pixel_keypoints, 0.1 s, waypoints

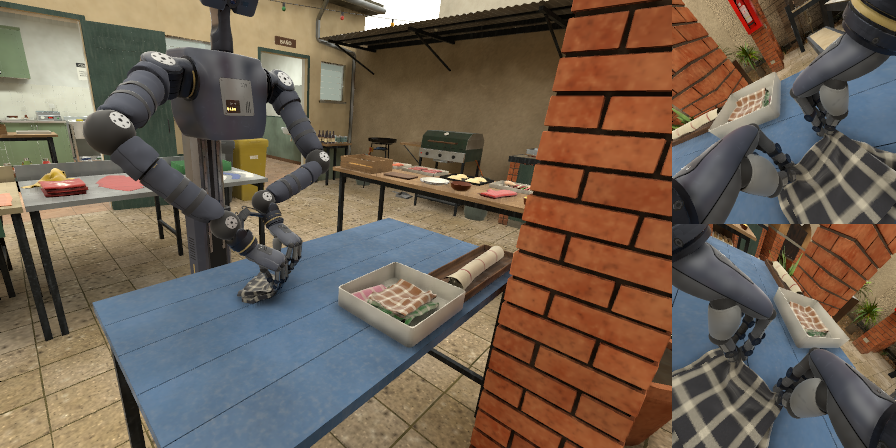R -172 166 956, 1 89 45, 100 -4 5, 0, tips 14 41 124, 22 51 126, 1 50 126, -13 47 122, -28 49 109. L -156 135 1041, -5 99 16, -87 -12 48, 0, tips 16 -36 125, 21 -50 126, 9 -51 127, -13 -47 121, -27 -49 109. Base. Camera 529, 4 -95 -32

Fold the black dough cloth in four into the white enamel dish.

R432515491433571492440571491t508539477i496475488m504486493l500500500 L449496493445552494450554494t504458476i497523488m496514492r500499500l500500500 B500500500
